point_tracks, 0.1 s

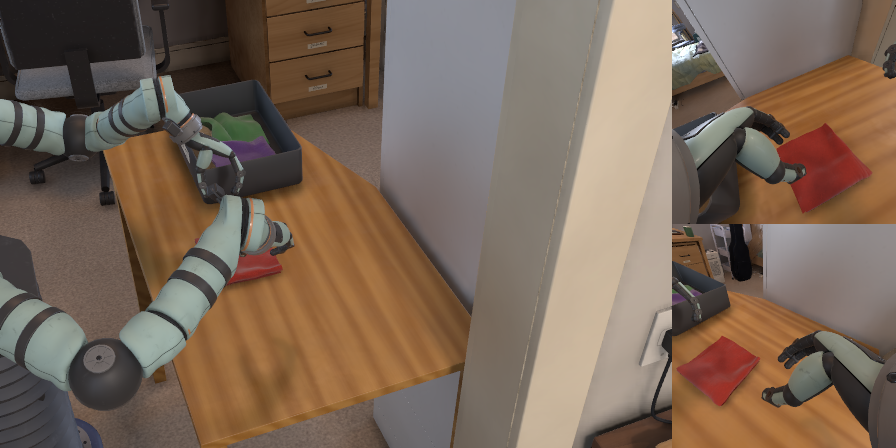R -130 42 1422, -40 40 83, 86 -16 49, 41, tips 12 13 105, 18 66 105, 3 66 105. L -216 -63 1583, 6 98 17, -92 12 -38, 42, tips 13 -13 104, 18 -66 105, 3 -67 105. Base. Camera 1877, 0 -78 -63
0: (282.4, 219.3, 1.323)
1: (241.3, 251.1, 1.407)
2: (273.8, 244.7, 1.437)
3: (0.012, 0.013, 0.105)
4: (0.018, 0.066, 0.105)
5: (0.003, 0.066, 0.105)
10: (214.6, 124.8, 1.563)
11: (203.7, 190.8, 1.571)
12: (235.5, 187.5, 1.595)
13: (0.013, -0.013, 0.104)
14: (0.018, -0.066, 0.105)
15: (0.003, -0.067, 0.105)
base: (0.000, 0.000, 0.000)

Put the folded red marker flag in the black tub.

0: (273.1, 223.3, 1.298)
1: (235.0, 258.1, 1.384)
2: (268.9, 248.9, 1.413)
3: (0.012, 0.012, 0.105)
4: (0.018, 0.067, 0.105)
5: (0.003, 0.067, 0.105)
10: (201.5, 128.6, 1.547)
11: (195.0, 195.4, 1.565)
12: (227.1, 189.6, 1.585)
14: (0.018, -0.067, 0.105)
